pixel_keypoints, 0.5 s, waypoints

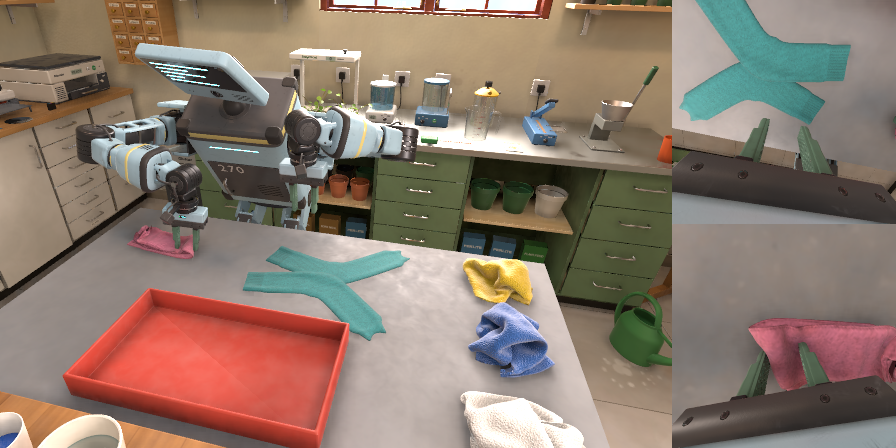R -431 60 1191, -15 86 49, -99 -13 -6, 40. L -81 -45 1062, -1 86 51, -98 -12 18, 41. Base. Camera 1476, 2 -86 -50

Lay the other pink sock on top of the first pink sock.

R350476501359533501343530502 L467408500 B500500500
